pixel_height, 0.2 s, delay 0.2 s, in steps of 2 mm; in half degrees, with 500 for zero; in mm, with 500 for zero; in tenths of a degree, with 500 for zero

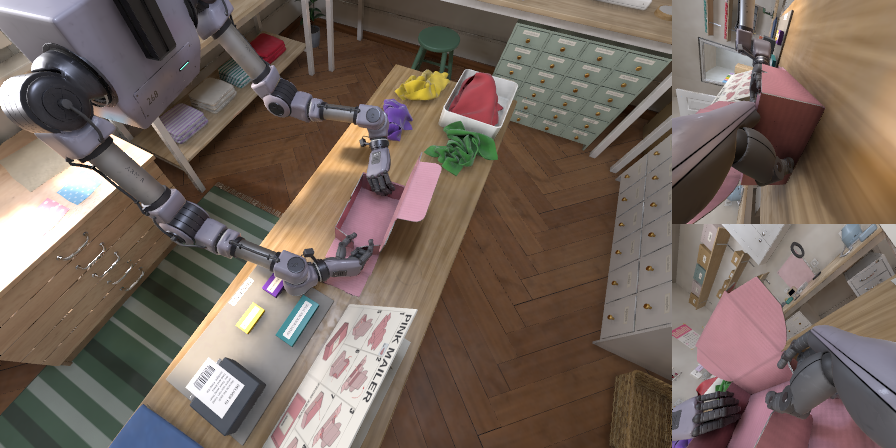R 59 806 402, 46 16 88, 89 0 -46, 22, tips 19 21 124, 23 73 125, 5 44 73, -11 40 65, -27 38 58. L 150 848 618, 46 79 -40, 48 16 86, 8, tips 14 -38 123, 22 -61 124, 5 -61 125, -12 -61 122, -31 -63 109. Base. Camera 1669, -2 87 50, 100 2 0

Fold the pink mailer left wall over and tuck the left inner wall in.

R359240431500500500507t496496500i501503500m500499499r500500500l500500500 L382189410500500500492t503484494i499507498m500506498r500503499l500499500 B500500500
